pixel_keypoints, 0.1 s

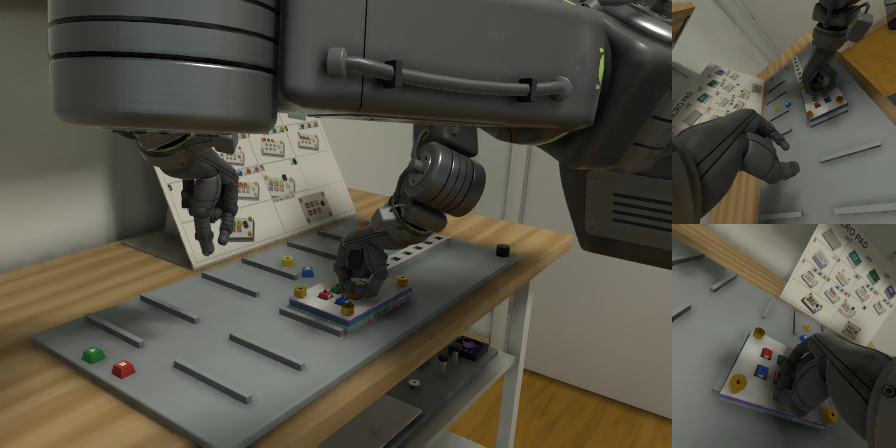R 24 92 799, -16 96 23, -61 -28 74, 0, tips 14 32 88, 17 45 90, 6 36 55, -8 34 49, -18 31 45. L -130 17 672, -3 95 30, -32 28 -91, 9, tips 13 -24 105, 13 -55 105, 5 -36 63, -8 -34 56, -18 -33 50. Base. Camera 361, 3 -95 -30

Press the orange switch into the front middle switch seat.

R534473501523612501513603501i500501501m500500500r500500500l500500500 L354378499351550497368535502t500501500i500500500m500500500r500500499l500500500
